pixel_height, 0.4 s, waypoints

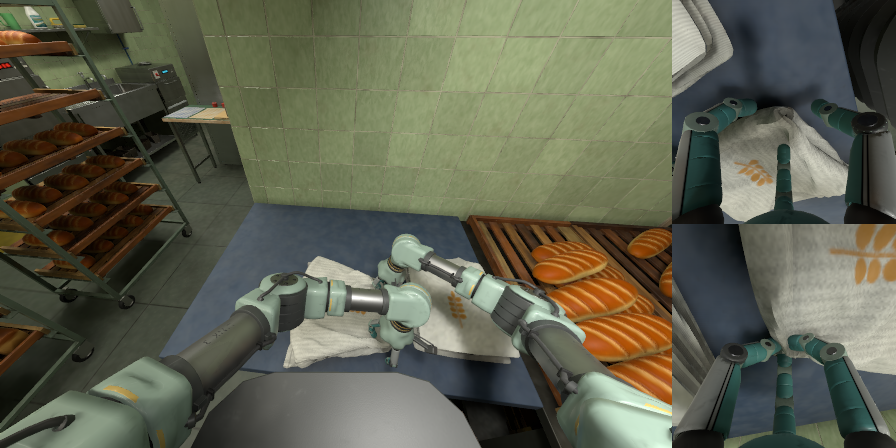R 168 712 455, -13 98 16, -80 -20 57, 4, tips 0 -10 146, 11 6 147, -6 4 148. L 150 701 249, -7 100 0, -10 0 -99, 70, tips 0 43 147, 38 -21 146, -37 -22 146. Base. Head 0 42. Camera 743, 0 67 74, 100 0 0

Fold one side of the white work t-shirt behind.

R382283030500500501537t500530478i464480467m539477460 L388339073500500500499t500500500i499500500m500500500 B500500500 E498501
